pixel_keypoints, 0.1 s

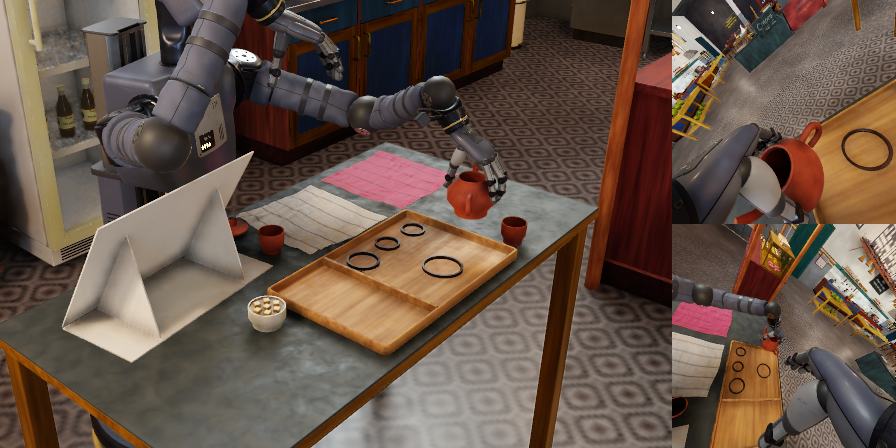R -61 -272 1532, 4 88 48, 93 -21 31, 96, tips 15 -12 123, 21 106 124, 4 106 125, -13 107 122, -28 104 102. L 295 -73 1803, 0 89 46, -81 -27 52, 96, tips 15 13 122, 21 -101 125, 4 -102 125, -12 -98 122, -28 -95 107. Base. Camera 1710, 0 -89 -46

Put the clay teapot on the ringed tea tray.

R462182500t500500500 L631387487607454488647476485t499478503i499520503m501510501r500503501l500500500 B500500500
